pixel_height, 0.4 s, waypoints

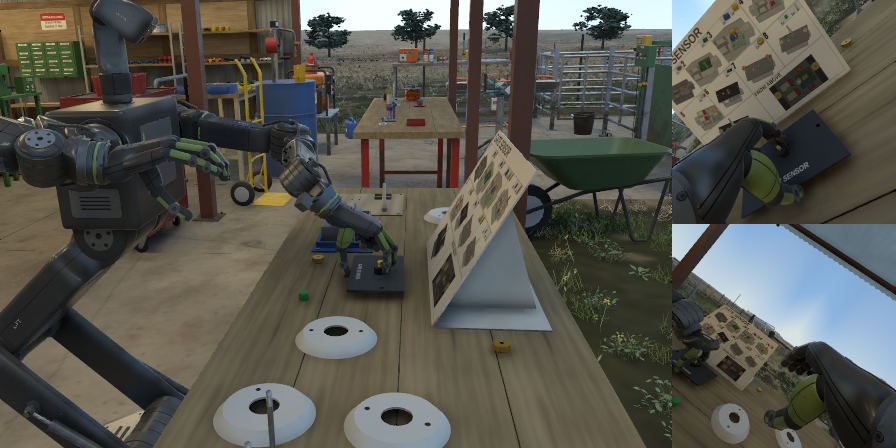R -204 215 893, 69 71 11, 71 -70 10, 70, tips 15 5 125, 21 89 126, 4 89 125, -12 90 122, -27 91 108. L 50 438 1137, 13 99 -3, -98 13 11, 62, tips 15 -6 124, 24 -82 125, 6 -85 125, -10 -40 62, -21 -39 56. Base. Camera 460, -1 29 96, 100 3 0

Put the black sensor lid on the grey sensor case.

R203192245500500500499t500500500i500500500m500500500r500500500l500500500 L366258043500500501485t500485499i499508499m500508499r500500496l500499497 B500500500
